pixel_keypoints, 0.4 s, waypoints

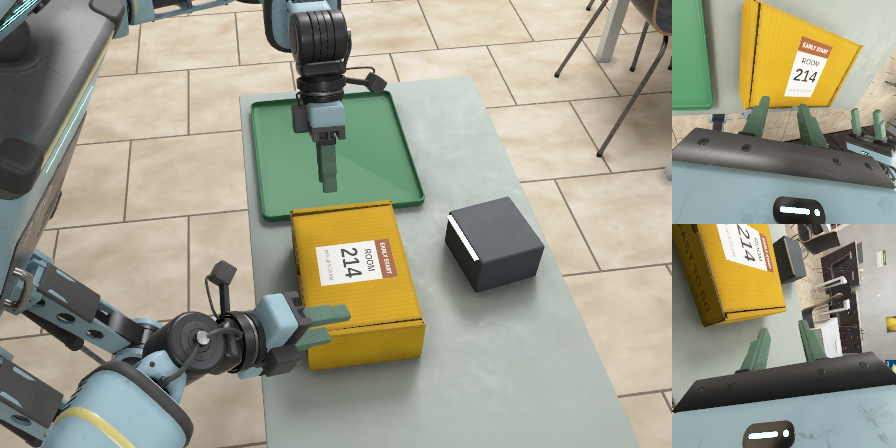R -8 128 916, 75 -4 66, 49 -64 -59, 40. L -13 -67 1080, 6 93 37, 14 36 -92, 40. Base. Camera 916, 0 -69 -73

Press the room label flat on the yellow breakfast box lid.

R415669500482668500504629500 L485287507492415507488398507 B500500500
